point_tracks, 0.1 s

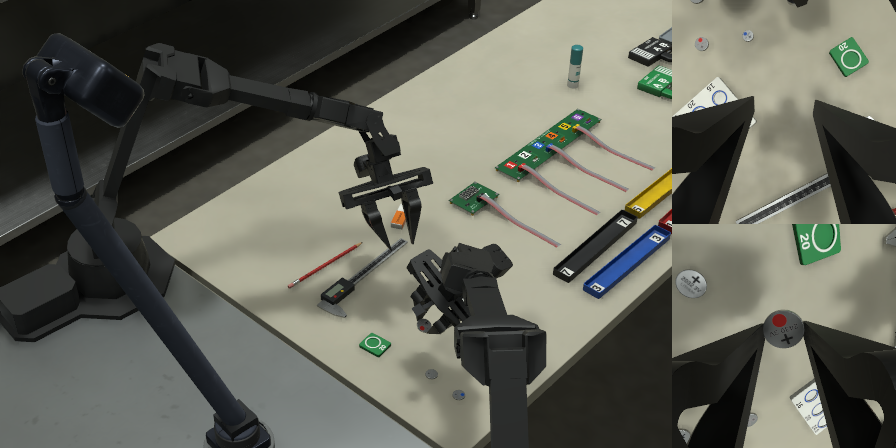R 147 156 1786, -23 51 83, -59 -75 30, 24. L 104 26 1840, 25 95 20, -95 28 -15, 36. Camera 2132, -3 -77 -64
0: (451.0, 285.9, 1.687)
1: (435.5, 331.3, 1.780)
2: (418.8, 310.1, 1.793)
10: (380.6, 169.1, 1.815)
11: (382.4, 243.9, 1.836)
12: (414.4, 234.1, 1.844)

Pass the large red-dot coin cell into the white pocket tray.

0: (457.9, 279.6, 1.698)
1: (435.7, 317.6, 1.797)
2: (421.5, 297.0, 1.805)
10: (379.8, 174.7, 1.815)
11: (386.1, 249.8, 1.828)
12: (416.8, 238.0, 1.843)
